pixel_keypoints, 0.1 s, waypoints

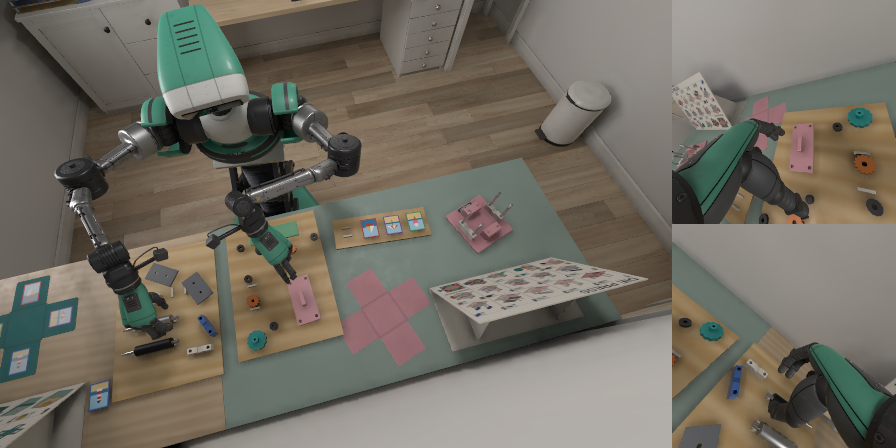R -451 245 842, 5 46 89, 31 84 -45, 43, tips 15 18 124, 24 76 125, 6 76 125, -10 41 66, -22 39 60. L -170 114 891, -5 45 89, -75 -61 27, 96, tips 15 12 123, 24 -106 124, 6 -106 126, -10 -40 66, -22 -39 59. Base. Camera 1021, -4 -43 -90

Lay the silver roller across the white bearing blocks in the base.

R303621499330620499331654499t500499500i500500500m500500500r500499500l500499499 L434534500425539500454579500t500500500i500499500m500500500r500500500l501500499 B499468470
